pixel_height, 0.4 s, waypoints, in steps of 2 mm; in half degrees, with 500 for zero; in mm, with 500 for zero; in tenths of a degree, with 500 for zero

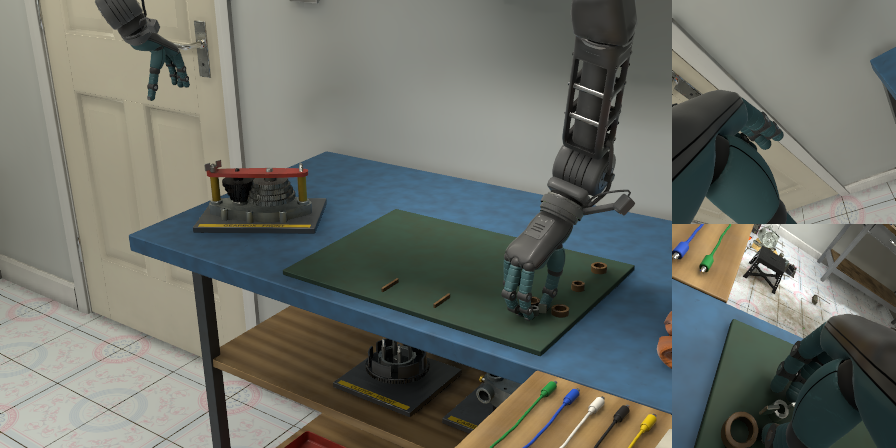R 270 648 1218, -2 100 -1, -82 -2 -57, 28, tips 15 25 124, 24 68 126, 6 68 125, -10 41 66. L -390 461 1946, 0 100 1, -46 1 -89, 96, tips 15 12 123, 21 -106 124, 4 -106 125, -13 -107 122. Base. Camera 1473, -2 38 92, 100 5 0

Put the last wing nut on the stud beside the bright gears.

R533304413500500501485t500507500i500489500m500493500r500500500 L167087506 B500500500
